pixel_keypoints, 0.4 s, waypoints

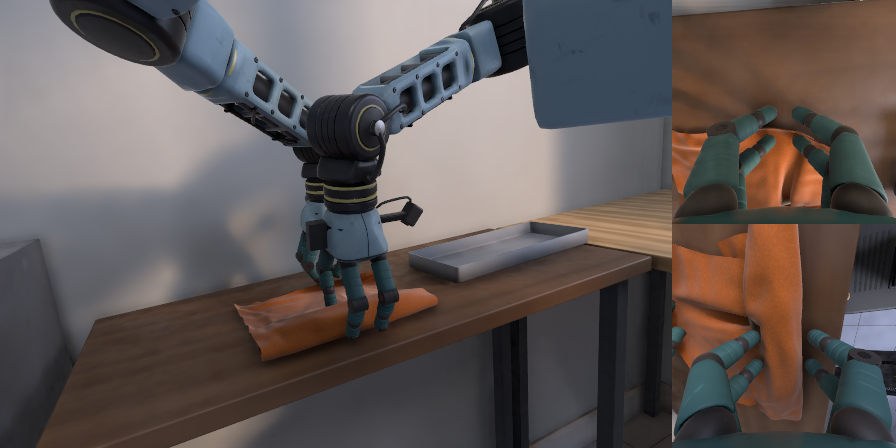R 23 106 471, 5 94 32, 38 28 -88, 49, tips 18 -33 132, 19 32 131, -19 32 131, -19 -33 131. L -8 86 631, 6 95 30, 94 -16 32, 15, tips 18 16 131, 19 -15 131, -19 -18 131, -19 18 131. Base. Camera 216, -11 -98 -18

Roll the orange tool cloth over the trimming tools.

R514490502507609501530649501t501501499i500500500r500500500 L488476507504576509481582507t500500500i500500500m500497501r500504501 B500500500
